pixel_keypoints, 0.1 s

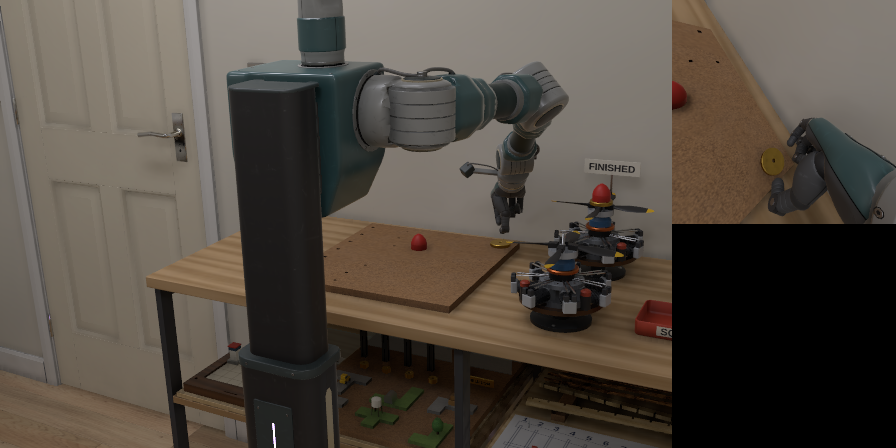R 386 13 2005, 5 95 29, 4 -30 95, 33, tips 15 13 109, 15 80 110, 6 44 74, -10 40 66, -21 39 59. Base. Camera 695, -5 -95 -30

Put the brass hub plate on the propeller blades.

R662440506663518507661508507t500500500i500500500m500500500r500500500l500500500 B500500500
